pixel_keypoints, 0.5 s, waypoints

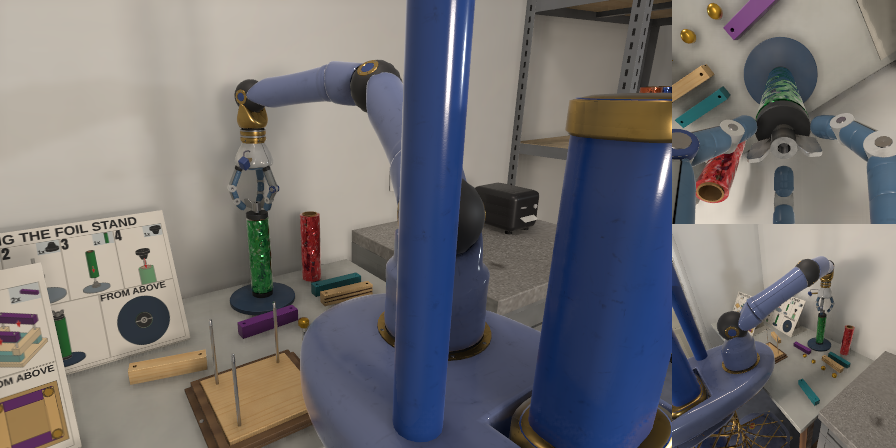R -196 -52 1072, -1 95 33, -83 -19 52, 51, tips 0 -34 146, 29 17 147, -29 17 146. Base. Camera 538, -1 -95 -30

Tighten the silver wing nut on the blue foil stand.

R416385486428463497404449498t500495500i505503500m495503500 B500500500
